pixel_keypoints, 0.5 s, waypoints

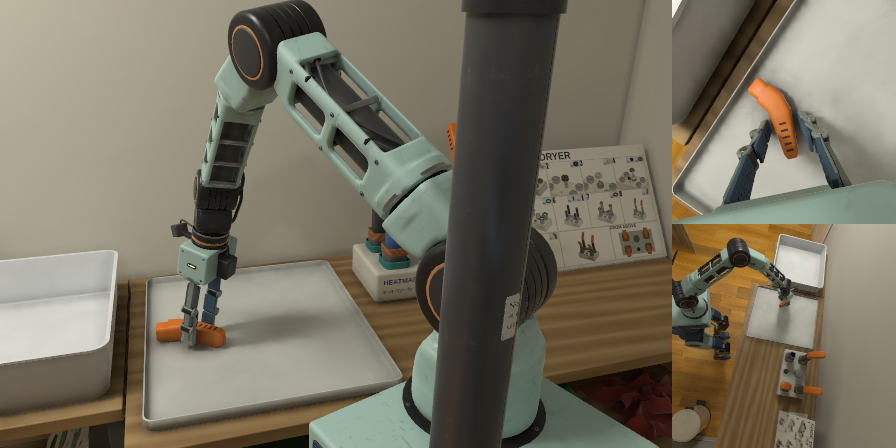R -256 190 1097, -20 88 42, 39 -33 86, 48. Base. Camera 608, 1 -94 -35

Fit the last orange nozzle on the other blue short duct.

R370573502359659518368648486 B500500500
